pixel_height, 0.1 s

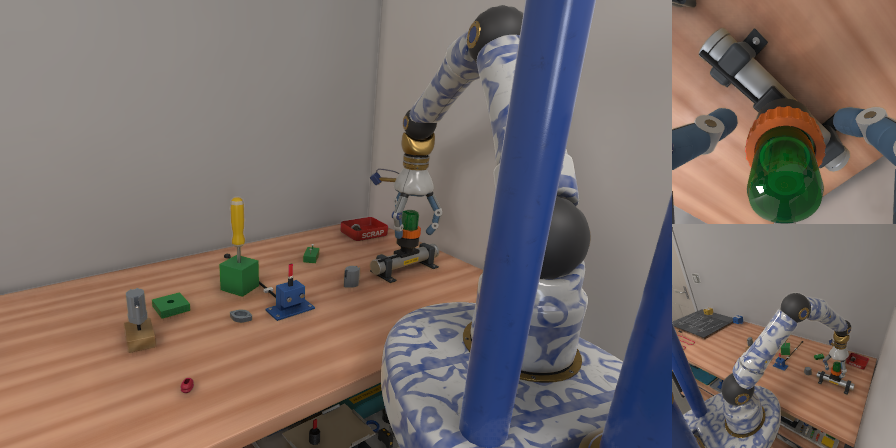R 193 393 1087, 0 100 1, 63 -1 78, 79, tips 0 -47 147, 42 25 147, -41 24 147. Base. Camera 506, 1 34 94, 100 -4 0

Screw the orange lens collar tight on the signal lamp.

R409217136500500500503t500499500i501500500m498501500 B500500500
